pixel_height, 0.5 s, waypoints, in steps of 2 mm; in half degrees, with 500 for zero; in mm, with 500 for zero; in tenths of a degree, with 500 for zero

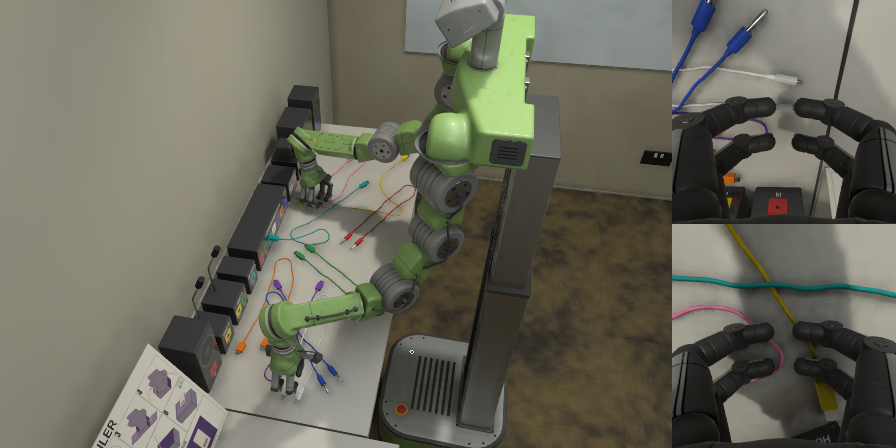R -114 1397 1548, 18 97 -15, -62 -1 -79, 14, tips 18 -15 131, 18 15 130, -18 16 130, -18 -17 130. L -170 1325 803, 0 100 0, -23 0 -97, 14, tips 18 15 131, 18 -15 130, -18 -15 131, -18 15 131. Base. Camera 2249, -3 70 72, 100 4 0

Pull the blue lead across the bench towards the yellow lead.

R319196440507500509499t500500500i500500500m500500501r500501501 L289379462500500500501t500500500i500499500m500500500r500501500 B500500500
